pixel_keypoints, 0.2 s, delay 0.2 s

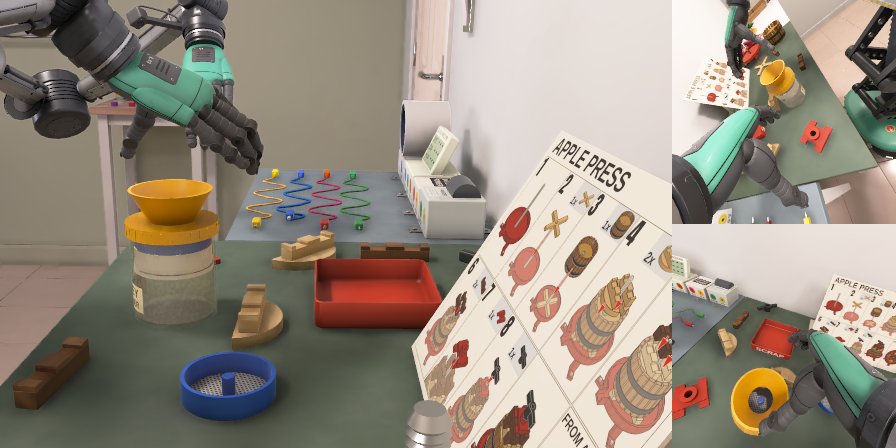R -163 -77 796, 0 75 66, 100 2 -2, 96, tips 15 -26 115, 21 117 118, 4 117 119, -13 118 115, -27 112 97. L -211 -134 1068, -3 96 29, -18 -29 94, 96, tips 15 22 117, 21 -116 118, 4 -117 119, -13 -118 115, -28 -112 97. Base. Camera 355, 2 -96 -28

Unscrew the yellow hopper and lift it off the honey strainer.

R308339448283448480386453477t500503502i500500500m500501500r500500500l499503497 L350243418384367414320382429t500501499i500498500m500498500r500500500l499497497 B500500500
